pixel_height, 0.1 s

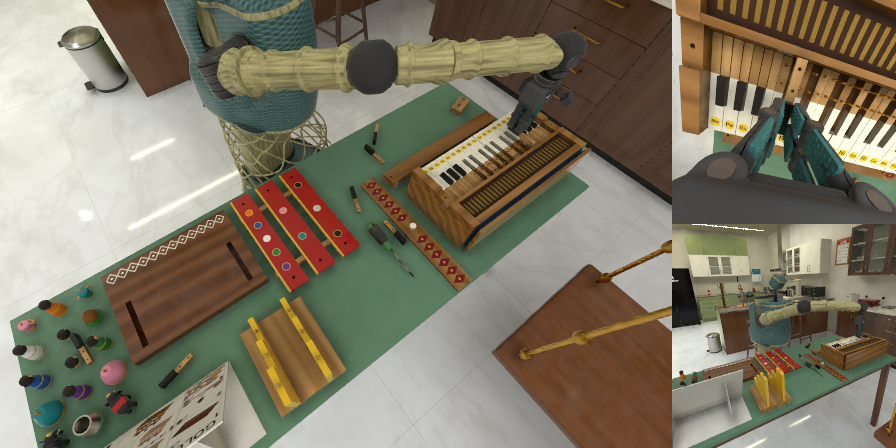R 551 723 754, 0 100 0, -81 0 -58, 12. Base. Camera 890, -1 87 49, 100 1 0

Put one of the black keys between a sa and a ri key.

R517124162500500500495 B500500500
